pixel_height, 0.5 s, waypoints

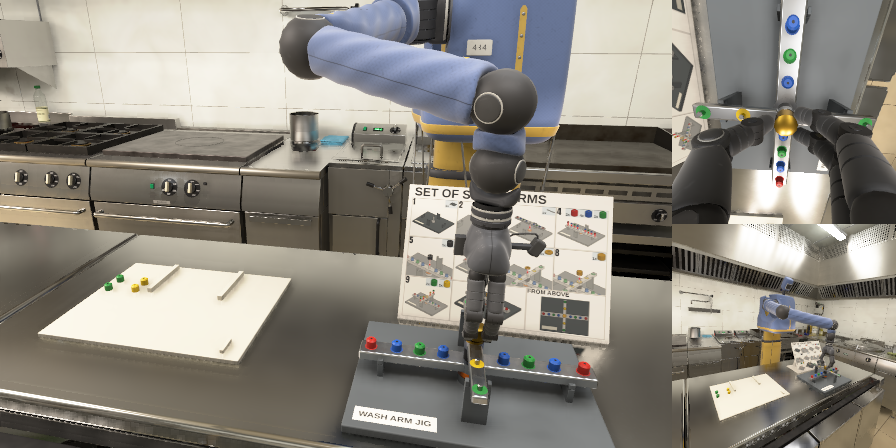R 235 434 675, 0 100 0, -19 0 -98, 25, tips 0 -24 176, 15 22 178, -15 23 178. Base. Camera 565, 0 36 93, 100 0 0

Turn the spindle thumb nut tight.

R475321131500392500507t500497500i500505500m500503500 B500501500
